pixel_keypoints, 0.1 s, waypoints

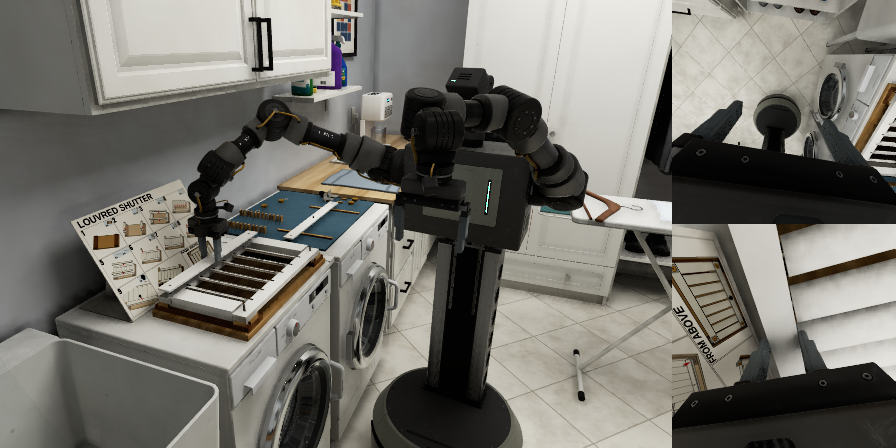R -377 97 1406, 0 93 36, 92 14 -36, 39. L 179 30 900, 0 93 37, -88 -18 45, 110. Base. Camera 692, 0 -93 -37

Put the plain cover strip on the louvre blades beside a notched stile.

R371496503369549501382553504 L596432500 B500500500
